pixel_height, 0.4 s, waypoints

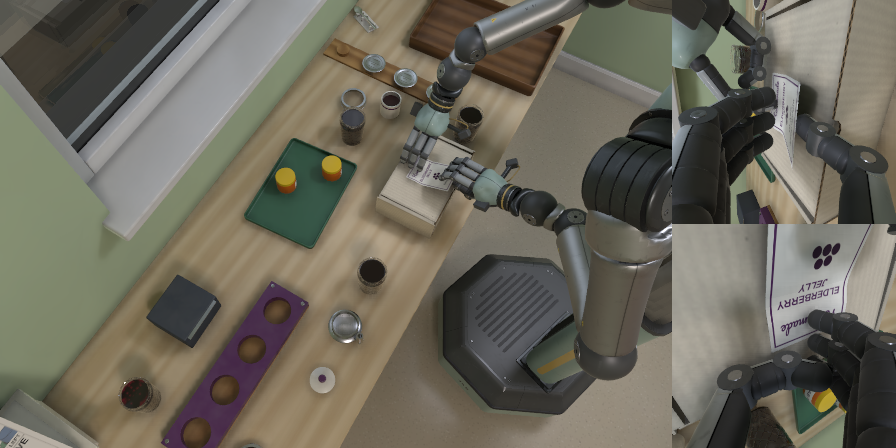R 199 1202 734, -28 86 -43, -41 -51 -75, 0, tips 0 22 108, 23 28 146, 0 28 148, -23 26 147. L 277 1169 660, -65 46 60, 40 88 -24, 15, tips 0 17 144, 23 -16 146, 0 -15 146, -23 -16 147. Base. Camera 1288, 0 91 42, 100 0 0

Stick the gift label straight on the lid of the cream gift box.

R415157080501500499500t500500501i500500500m500489497r500498500 L451176118500500500498t500498499i500500500m500500500r500500500 B500500500
